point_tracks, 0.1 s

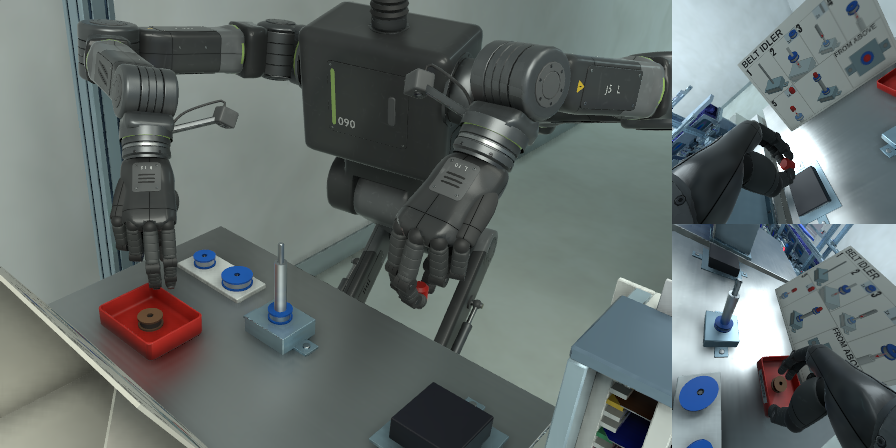R -222 54 933, -5 87 49, 16 49 -85, 45, tips 15 17 124, 24 77 125, 6 77 126, -10 40 65, -21 39 58. L 84 63 720, -5 87 50, 66 -35 67, 9, tips 15 -34 124, 24 -59 125, 7 -58 125, -10 -43 56, -22 -42 51. Camera 588, 5 -87 -49
0: (156.1, 181.2, 0.874)
1: (164.2, 251.3, 0.961)
2: (161.9, 278.9, 0.906)
3: (0.015, 0.017, 0.124)
4: (0.024, 0.077, 0.125)
5: (0.006, 0.077, 0.126)
6: (-0.010, 0.040, 0.065)
7: (-0.021, 0.039, 0.058)
10: (433.5, 177.9, 0.660)
11: (427.7, 280.3, 0.730)
12: (410.6, 292.2, 0.710)
13: (0.015, -0.034, 0.124)
14: (0.024, -0.059, 0.125)
15: (0.007, -0.058, 0.125)
16: (-0.010, -0.043, 0.056)
17: (-0.022, -0.042, 0.051)

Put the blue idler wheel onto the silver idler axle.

0: (177.4, 161.5, 0.921)
1: (184.8, 230.7, 1.008)
2: (181.0, 256.2, 0.948)
3: (0.015, 0.015, 0.124)
4: (0.024, 0.079, 0.125)
5: (0.006, 0.078, 0.125)
7: (-0.021, 0.039, 0.059)
10: (432.5, 176.8, 0.661)
11: (424.4, 281.1, 0.727)
12: (412.7, 289.3, 0.714)
13: (0.015, -0.046, 0.120)
14: (0.023, -0.053, 0.123)
15: (0.006, -0.052, 0.123)
17: (-0.022, -0.041, 0.051)
